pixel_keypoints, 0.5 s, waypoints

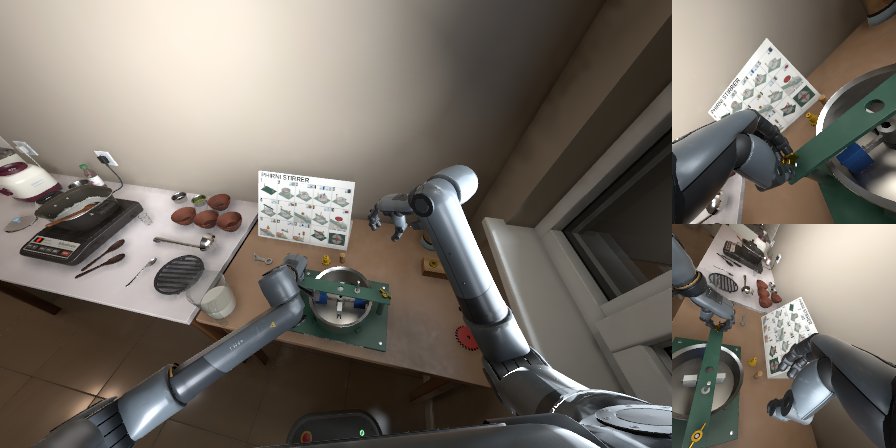R 134 18 610, 0 69 72, -70 -52 49, 44, tips 17 16 124, 26 77 125, 6 77 125, -13 40 67. L -121 172 723, -12 59 80, -15 78 -60, 10, tips 17 -33 123, 25 -60 124, 6 -58 125, -14 -43 57. Base. Head -4 46. Camera 799, 0 -69 -72

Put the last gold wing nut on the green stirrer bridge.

R556457500558519496538498503t500500500i500500500r500500500 L461554507461588502464571509t500501500i500499500m500499500r500500499 B500500500
